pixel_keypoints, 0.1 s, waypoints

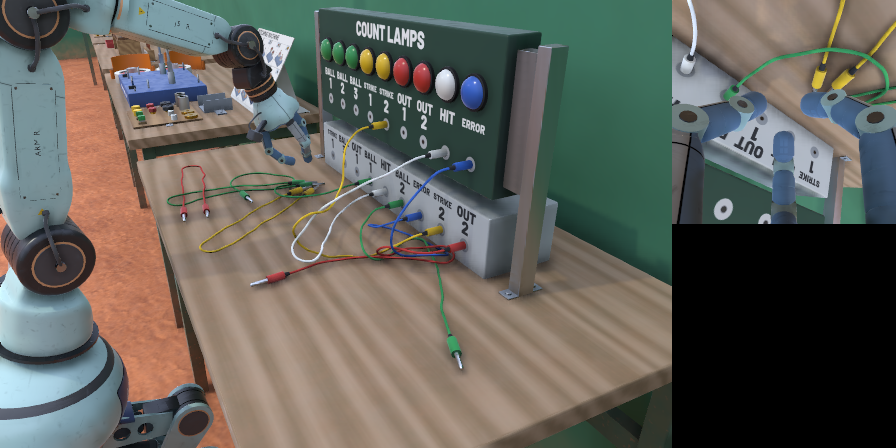R -74 -146 1129, 42 70 57, -57 -28 77, 31, tips 0 -24 147, 20 12 146, -21 12 146. Base. Camera 473, -3 -90 -43

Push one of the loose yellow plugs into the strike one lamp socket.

R434329513468401517451394517t500500500i501500500m500500500 B500500500
